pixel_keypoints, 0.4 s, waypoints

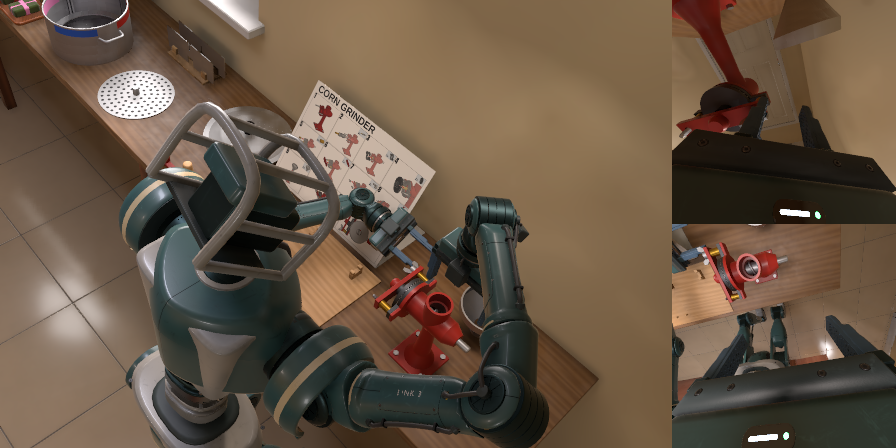R 212 123 1161, -10 64 77, 66 62 -43, 110. L 199 78 1536, 67 61 -42, 69 -72 5, 45. Base. Camera 2154, 10 -64 -76

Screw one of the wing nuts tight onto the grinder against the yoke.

R637542500 L548490479593525479576553479 B500500500
